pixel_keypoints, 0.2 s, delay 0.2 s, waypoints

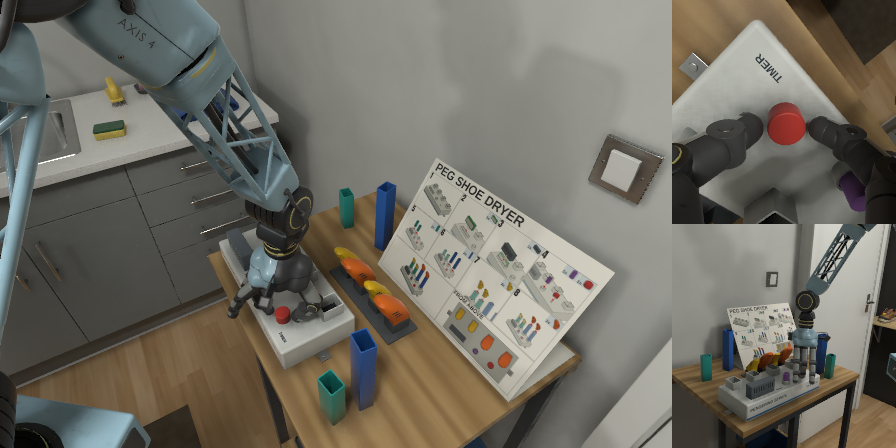R -106 175 835, -6 75 66, -97 -21 14, 37, tips 0 -29 174, 30 96 176, 0 31 178, -30 95 176. Base. Camera 753, -3 -77 -64

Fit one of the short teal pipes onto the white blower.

R450549422469624424435604438t500489502i500527482m500506500r500527483 B500500500
